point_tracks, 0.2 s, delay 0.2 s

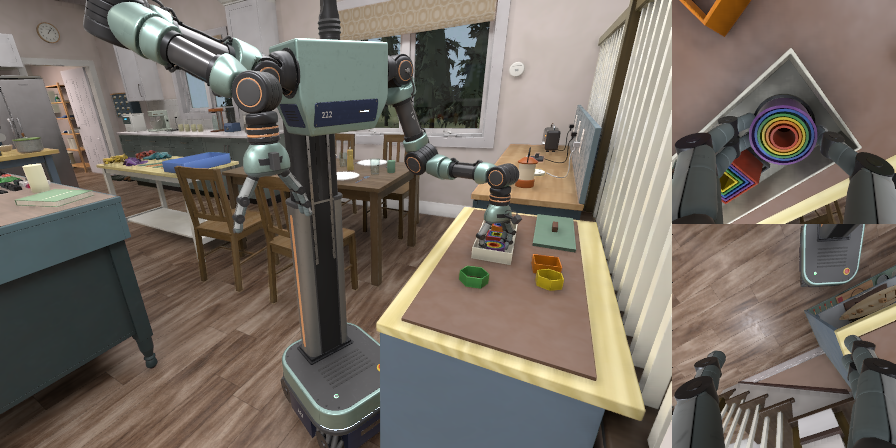R -126 -16 679, 5 93 36, 82 -25 51, 126, tips 0 -75 146, 12 74 147, -12 74 147. L 518 72 1100, 5 93 36, -95 16 -27, 61, tips 0 40 145, 12 -38 147, -12 -39 146. Base. Camera 534, -5 -93 -36
0: (265.2, 156.0, 0.635)
1: (237.7, 224.2, 0.642)
2: (304.0, 207.3, 0.717)
3: (0.000, -0.075, 0.146)
4: (0.012, 0.074, 0.147)
5: (-0.012, 0.074, 0.147)
10: (497.1, 210.6, 1.056)
11: (482.4, 247.2, 1.089)
12: (502.7, 242.8, 1.111)
13: (0.000, 0.040, 0.145)
14: (0.012, -0.038, 0.147)
15: (-0.012, -0.039, 0.146)
base: (0.000, 0.000, 0.000)

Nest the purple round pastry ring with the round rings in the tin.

0: (265.2, 155.9, 0.635)
1: (237.7, 224.1, 0.642)
2: (304.1, 207.2, 0.717)
10: (496.9, 211.1, 1.057)
11: (481.5, 248.0, 1.089)
12: (503.3, 243.2, 1.113)
13: (0.000, 0.043, 0.145)
14: (0.012, -0.042, 0.147)
15: (-0.012, -0.043, 0.146)
